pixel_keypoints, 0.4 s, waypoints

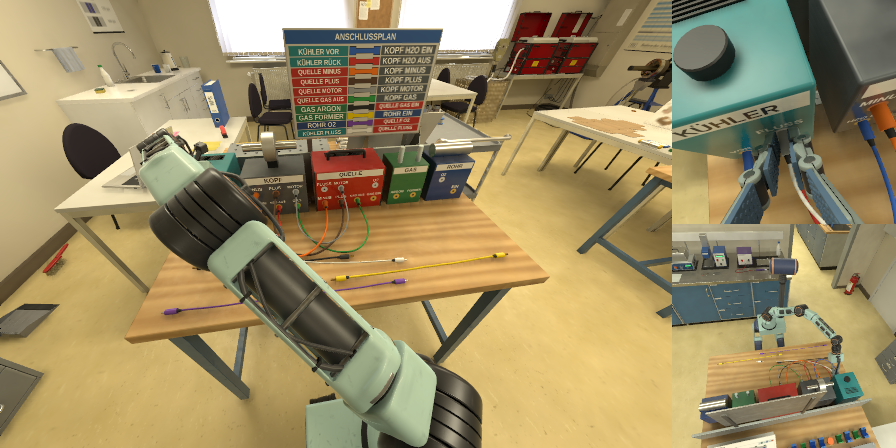R -394 -91 751, -9 24 97, 99 -9 11, 13. Base. Head -9 41. Camera 546, 0 -75 -66

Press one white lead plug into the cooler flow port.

R365435496376458496389457498 B500500500 E501500
